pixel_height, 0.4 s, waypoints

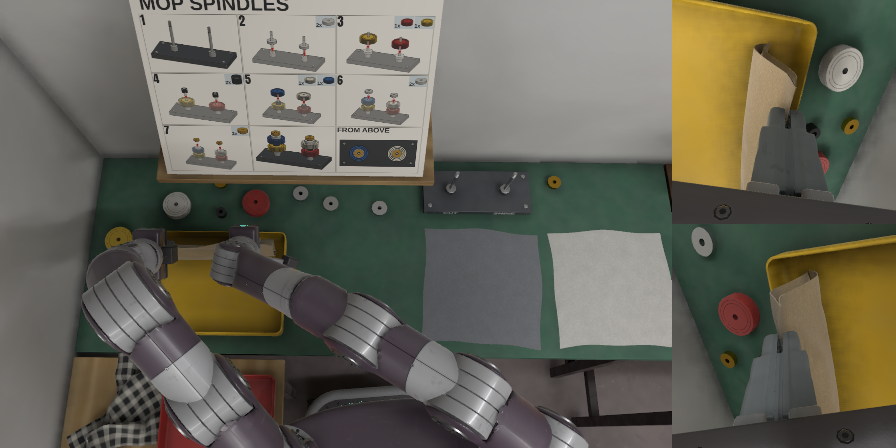R -173 1167 358, 1 90 43, -1 43 -90, 2. L -347 1170 352, 2 91 41, 0 -41 91, 2. Base. Camera 1287, 0 95 32, 100 1 0

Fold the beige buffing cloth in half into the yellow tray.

R252256099499500500502 L167260097500500501501 B500500500
